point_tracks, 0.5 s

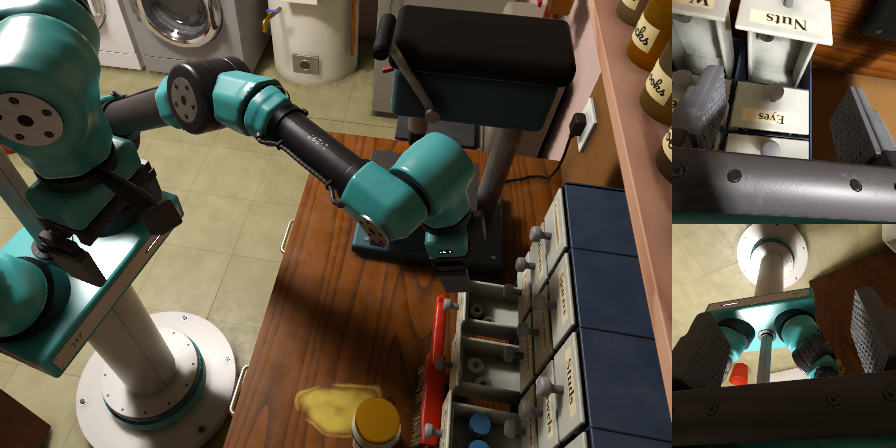R -233 11 555, 0 62 78, -38 73 -57, 94. L 187 54 791, 35 63 70, 19 -77 60, 81. Camera 907, -1 -62 -78
0: (71.0, 150.6, 0.461)
1: (147.8, 195.7, 0.587)
2: (80.9, 274.9, 0.522)
10: (442.0, 207.6, 0.707)
11: (459.5, 232.6, 0.822)
12: (456.3, 287.2, 0.761)

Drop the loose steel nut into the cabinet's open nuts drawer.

0: (71.0, 150.7, 0.461)
1: (147.8, 195.7, 0.587)
2: (81.0, 274.9, 0.522)
10: (442.0, 208.0, 0.709)
11: (459.8, 229.9, 0.826)
12: (456.2, 291.2, 0.758)
